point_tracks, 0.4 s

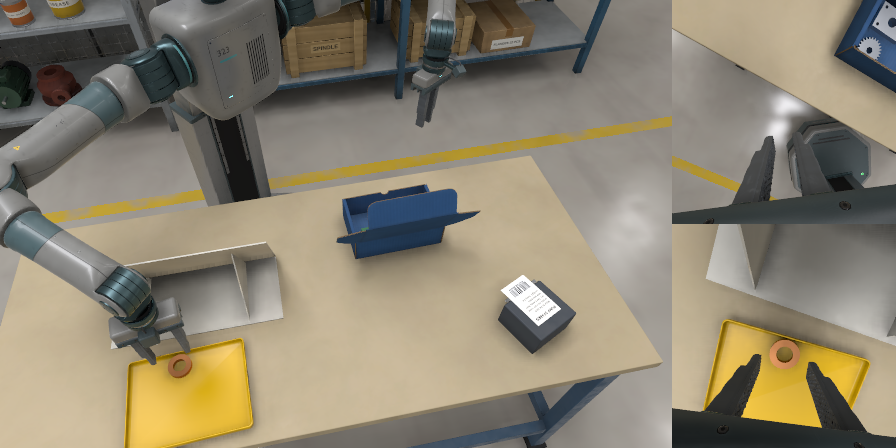R -368 282 1051, 4 62 78, 93 -30 20, 63. L 260 -309 1415, -3 69 73, -68 52 -52, 25. Base. Camera 1068, -4 -63 -78
0: (149.5, 326.2, 0.958)
1: (149.0, 357.7, 1.043)
2: (186.9, 344.2, 1.060)
10: (429.8, 82.4, 1.328)
11: (418.2, 122.0, 1.403)
12: (427.1, 115.7, 1.427)
base: (0.000, 0.000, 0.000)

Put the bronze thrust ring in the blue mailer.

0: (151.4, 326.7, 0.962)
1: (148.1, 359.0, 1.046)
2: (191.2, 343.7, 1.065)
10: (429.7, 82.4, 1.328)
11: (418.1, 121.9, 1.403)
12: (427.0, 115.7, 1.427)
base: (0.000, 0.000, 0.001)
